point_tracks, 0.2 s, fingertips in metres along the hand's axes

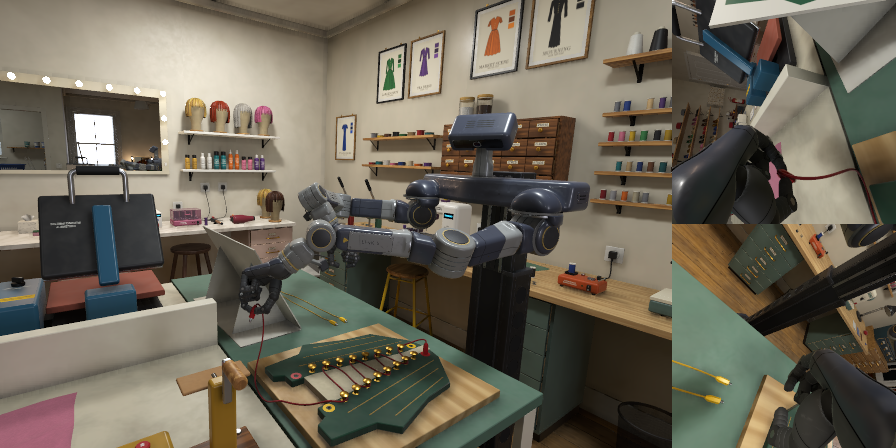R 21 137 1122, -3 99 -17, 90 10 42, 11, tips 17 28 106, 17 65 107, 7 43 74, -10 40 66, -21 39 59. L -191 203 834, -31 89 -34, 87 12 -48, 0, tips 18 -35 106, 19 -56 108, 7 -45 63, -10 -43 56, -22 -42 51. Base. Camera 1380, 3 -99 -17
0: (343.1, 229.2, 1.142)
1: (337.4, 268.3, 1.115)
2: (346.6, 268.8, 1.128)
3 thumb: (0.017, 0.028, 0.106)
4 index: (0.017, 0.065, 0.107)
5 middle: (0.007, 0.043, 0.074)
6 ring: (-0.010, 0.040, 0.066)
7 little: (-0.021, 0.039, 0.059)
10: (269.1, 263.9, 0.874)
11: (253.0, 314.7, 0.829)
12: (246.0, 312.5, 0.839)
13 thumb: (0.018, -0.035, 0.106)
14 index: (0.019, -0.056, 0.108)
15 middle: (0.007, -0.045, 0.063)
16 ring: (-0.010, -0.043, 0.056)
17 little: (-0.022, -0.042, 0.051)
base: (0.000, 0.000, 0.000)

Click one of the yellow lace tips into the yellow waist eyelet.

0: (344.3, 238.7, 1.147)
1: (338.9, 278.0, 1.126)
2: (346.6, 277.9, 1.146)
4 index: (0.017, 0.066, 0.107)
10: (271.0, 270.5, 0.878)
11: (261.1, 322.9, 0.845)
12: (253.9, 321.0, 0.854)
13 thumb: (0.021, -0.056, 0.092)
14 index: (0.023, -0.036, 0.092)
15 middle: (0.007, -0.044, 0.063)
16 ring: (-0.010, -0.043, 0.055)
17 little: (-0.021, -0.042, 0.051)
